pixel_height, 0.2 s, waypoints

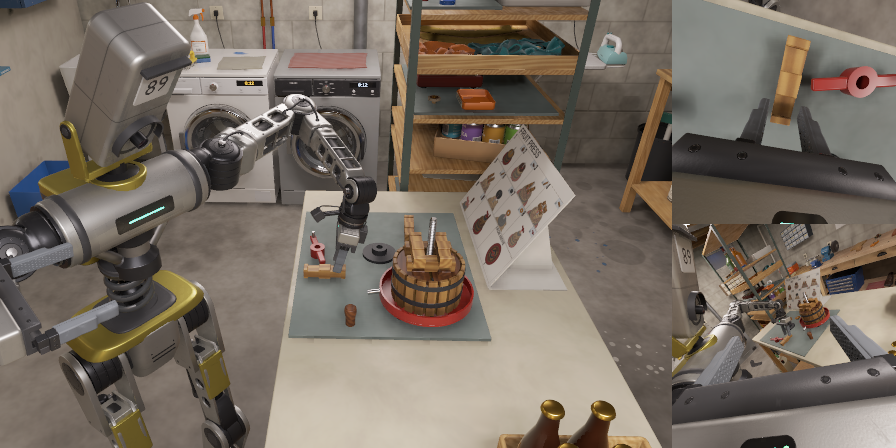R -321 423 546, 69 7 72, 68 25 -69, 110. L 2 786 1085, -24 97 1, 3 0 100, 37. Base. Camera 836, 0 53 85, 100 0 0

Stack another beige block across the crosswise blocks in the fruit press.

L335266035500500500500 B500500500
